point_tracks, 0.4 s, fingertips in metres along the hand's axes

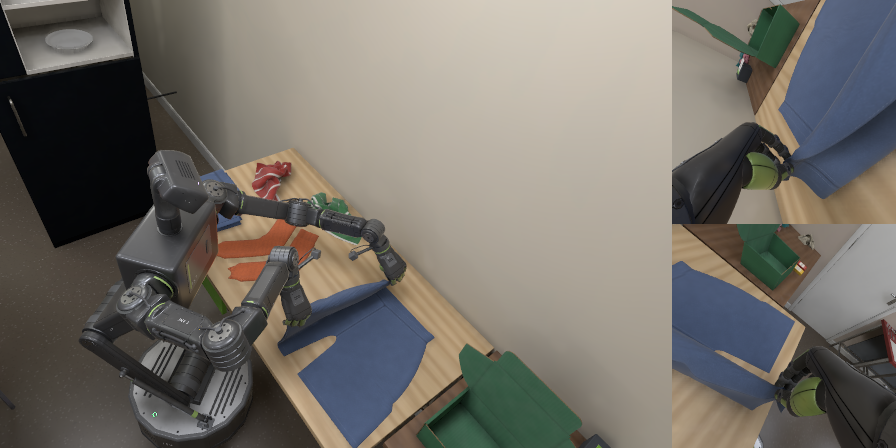R -120 271 1362, -26 53 81, 55 77 -33, 0, tips 15 43 124, 21 56 125, 5 55 126, -13 49 122, -28 51 109. L 195 195 1650, 12 47 88, -58 -68 44, 0, tips 17 -46 124, 22 -60 125, 2 -49 125, -13 -49 122, -28 -51 109. Base. Camera 2217, 14 -68 -72
0: (302.7, 298.2, 1.265)
1: (292.9, 311.6, 1.365)
2: (296.4, 317.2, 1.359)
3 thumb: (0.015, 0.043, 0.124)
4 index: (0.021, 0.056, 0.125)
5 middle: (0.005, 0.055, 0.126)
6 ring: (-0.013, 0.049, 0.122)
7 little: (-0.028, 0.051, 0.109)
10: (388.9, 264.2, 1.545)
11: (387.6, 275.1, 1.654)
12: (391.1, 279.2, 1.645)
13 thumb: (0.017, -0.046, 0.124)
14 index: (0.022, -0.060, 0.125)
15 middle: (0.002, -0.049, 0.125)
16 ring: (-0.013, -0.049, 0.122)
17 little: (-0.028, -0.051, 0.109)
base: (0.000, 0.000, 0.000)

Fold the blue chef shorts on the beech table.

0: (302.9, 297.6, 1.266)
1: (293.0, 311.1, 1.366)
2: (296.5, 316.7, 1.359)
3 thumb: (0.020, 0.078, 0.103)
4 index: (0.020, 0.036, 0.116)
5 middle: (0.005, 0.043, 0.120)
10: (389.0, 264.0, 1.547)
11: (387.7, 274.9, 1.656)
12: (391.2, 279.0, 1.647)
13 thumb: (0.021, -0.080, 0.102)
14 index: (0.020, -0.041, 0.117)
15 middle: (0.005, -0.039, 0.120)
base: (0.081, -0.071, -0.001)
